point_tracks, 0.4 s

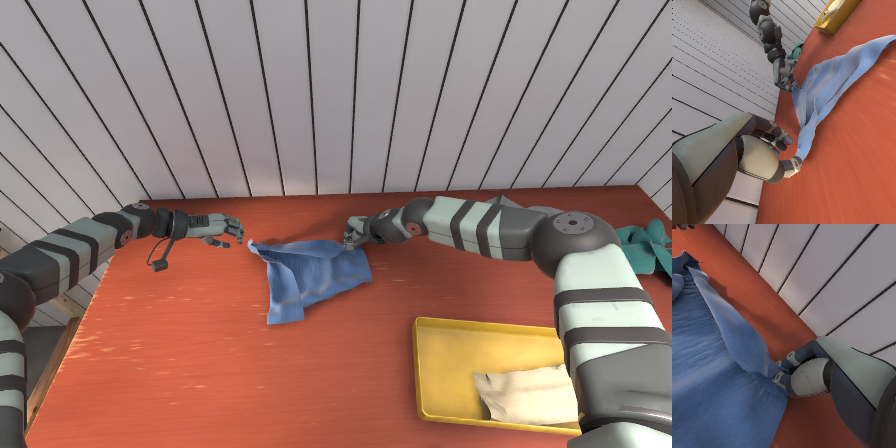R 35 53 806, -23 68 70, -30 -73 61, 0, tips 12 38 103, 19 43 106, 3 38 106, -11 38 102. L -249 44 771, 29 46 84, -91 41 9, 20, tips 13 -26 103, 17 -58 105, 4 -59 105, -11 -59 102. Base. Head -3 50. Camera 1530, 0 -64 -77
0: (362.9, 210.4, 0.722)
1: (350.2, 247.4, 0.800)
2: (347.6, 241.2, 0.812)
3: (0.012, 0.038, 0.103)
4: (0.019, 0.043, 0.106)
5: (0.003, 0.038, 0.106)
6: (-0.011, 0.038, 0.102)
10: (197.9, 217.8, 0.671)
11: (223.3, 244.8, 0.773)
12: (237.9, 238.0, 0.770)
13: (0.013, -0.026, 0.103)
14: (0.017, -0.058, 0.105)
15: (0.004, -0.059, 0.105)
16: (-0.011, -0.059, 0.102)
base: (0.000, 0.000, 0.000)
head: (-0.051, 0.872)

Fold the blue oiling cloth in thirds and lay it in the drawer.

0: (362.9, 210.3, 0.723)
1: (350.2, 247.4, 0.800)
2: (347.6, 241.2, 0.812)
3: (0.019, 0.071, 0.080)
4: (0.014, 0.018, 0.092)
5: (0.005, 0.026, 0.097)
10: (211.7, 216.7, 0.677)
11: (233.4, 244.2, 0.780)
12: (249.6, 234.2, 0.780)
13: (0.012, -0.020, 0.105)
14: (0.017, -0.059, 0.106)
15: (0.004, -0.059, 0.106)
